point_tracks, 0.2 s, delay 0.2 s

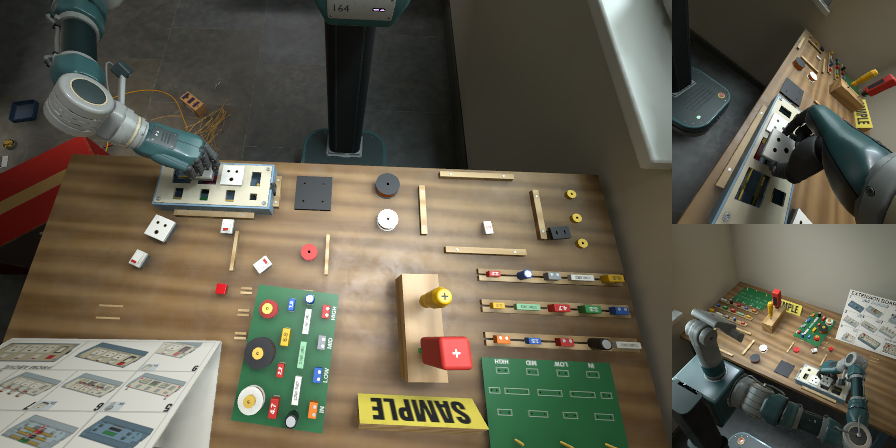R -289 -123 658, -1 34 94, 100 6 -1, 28, tips 15 17 124, 15 75 125, 6 45 63, -10 42 56, -22 42 50. Base. Camera 667, 1 -33 -95
0: (172.5, 131.0, 0.545)
1: (188.9, 165.0, 0.658)
2: (211.2, 166.3, 0.657)
3: (0.015, 0.017, 0.124)
4: (0.015, 0.075, 0.125)
5: (0.006, 0.045, 0.063)
6: (-0.010, 0.042, 0.056)
7: (-0.022, 0.042, 0.050)
base: (0.000, 0.000, 0.000)

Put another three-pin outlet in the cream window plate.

0: (173.2, 133.1, 0.552)
1: (192.8, 166.4, 0.665)
2: (207.7, 167.3, 0.665)
3: (0.016, 0.034, 0.121)
4: (0.017, 0.058, 0.122)
5: (0.007, 0.045, 0.063)
